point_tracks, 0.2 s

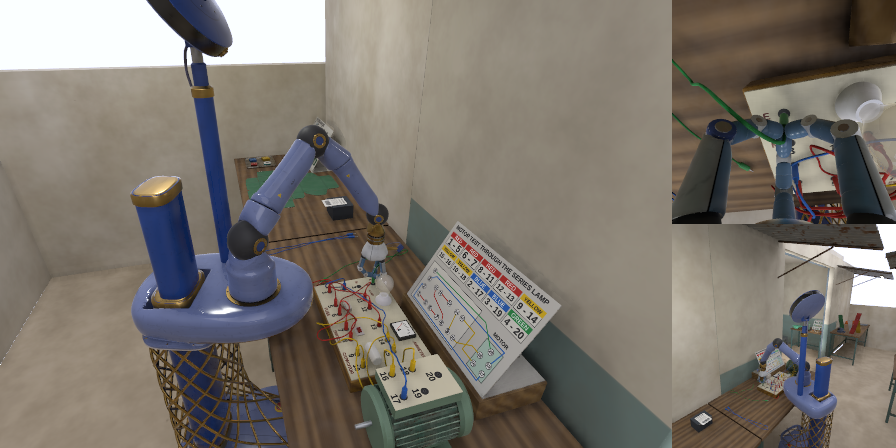R 134 189 1373, -1 88 48, -40 44 -81, 2, tips 0 -10 133, 8 5 133, -7 4 134. Base. Camera 909, 1 -88 -48
0: (374.0, 247.1, 1.316)
1: (373.0, 273.5, 1.382)
2: (371.1, 276.9, 1.364)
3: (0.000, -0.010, 0.133)
4: (0.008, 0.005, 0.133)
5: (-0.007, 0.004, 0.134)
base: (0.000, 0.000, 0.000)

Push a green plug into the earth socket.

0: (373.9, 249.0, 1.319)
1: (372.7, 275.4, 1.384)
2: (370.9, 278.5, 1.368)
3: (0.000, -0.004, 0.129)
4: (0.000, 0.000, 0.127)
5: (0.000, 0.000, 0.128)
